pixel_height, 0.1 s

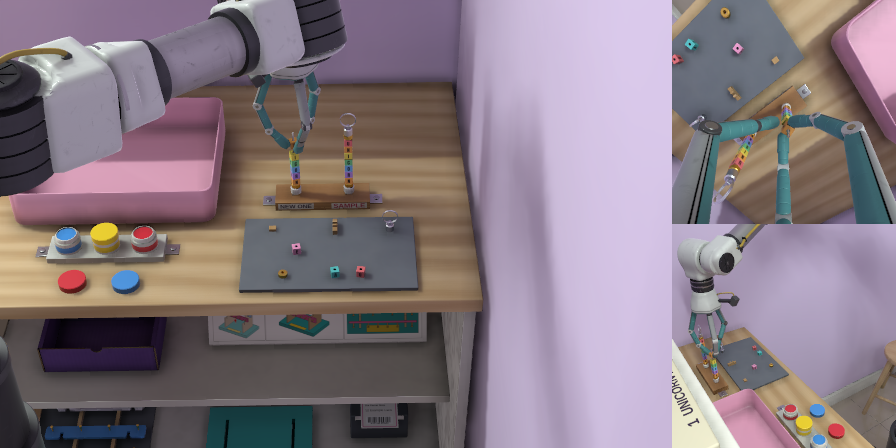R -90 1102 1463, 0 100 0, -39 0 92, 14, tips 0 -13 199, 12 6 199, -12 5 199. Base. Camera 1231, -1 66 75, 100 2 0

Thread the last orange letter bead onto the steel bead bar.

R294148116500500500497t500500500i498500499m502500499 B500500500
